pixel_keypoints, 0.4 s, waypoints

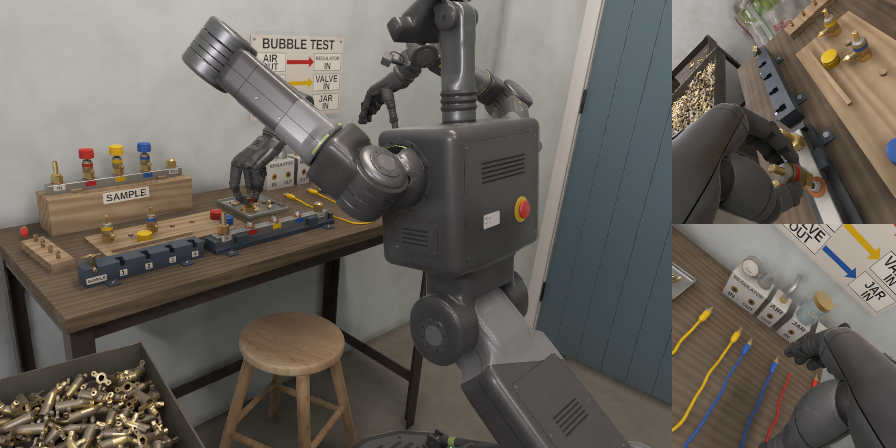R 111 -264 1438, -6 94 34, -69 -29 67, 96, tips 15 -12 123, 21 106 124, 4 106 125, -13 107 122, -28 104 102. L -191 -60 1206, -6 94 34, 72 -19 66, 15, tips 15 -31 124, 24 -61 125, 6 -62 125, -10 -43 56, -22 -41 51. Base. Camera 479, 6 -94 -35

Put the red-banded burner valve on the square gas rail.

R545278500558354500525343500 L413382502416461498409463506t501485495i499506498m500508497r500500500l501501501 B500500500
